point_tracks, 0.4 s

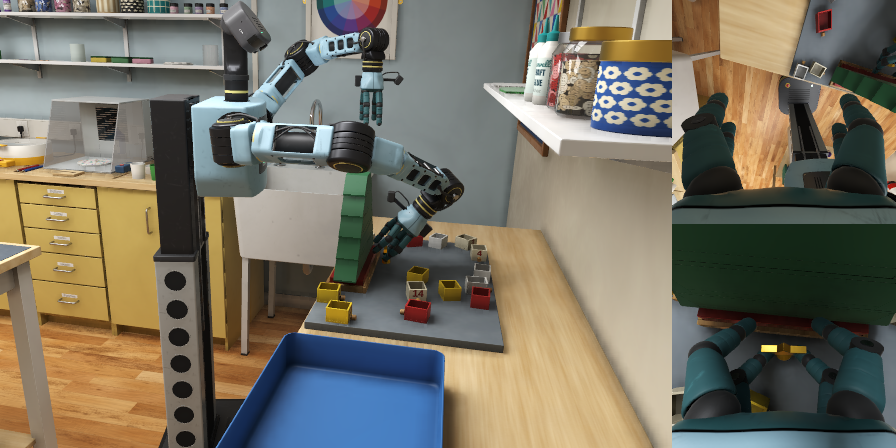R 119 62 1356, -67 69 28, 9 -29 95, 57, tips 18 -36 131, 19 36 131, -19 18 133, -19 -18 133. L 102 -313 1590, -3 95 30, 5 30 -95, 112, tips 19 66 131, 19 -66 131, -19 -66 131, -19 66 131. Base. Camera 1417, 2 -95 -30
0: (415.5, 214.4, 1.322)
1: (381.8, 252.6, 1.320)
2: (382.1, 242.4, 1.393)
3: (0.018, -0.036, 0.131)
4: (0.019, 0.036, 0.131)
5: (-0.019, 0.018, 0.133)
6: (-0.019, -0.018, 0.133)
10: (371.1, 75.6, 1.554)
11: (371.8, 120.1, 1.527)
12: (366.9, 115.2, 1.653)
13: (0.019, 0.066, 0.131)
14: (0.019, -0.066, 0.131)
15: (-0.019, -0.066, 0.131)
16: (-0.019, 0.066, 0.131)
base: (0.000, 0.000, 0.000)

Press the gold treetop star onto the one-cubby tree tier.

0: (424.7, 209.0, 1.300)
1: (388.7, 246.5, 1.304)
2: (391.7, 236.8, 1.376)
3: (0.018, -0.037, 0.131)
4: (0.019, 0.037, 0.131)
5: (-0.019, 0.006, 0.129)
6: (-0.019, -0.006, 0.130)
10: (371.2, 75.6, 1.554)
11: (371.8, 120.1, 1.527)
12: (367.0, 115.2, 1.653)
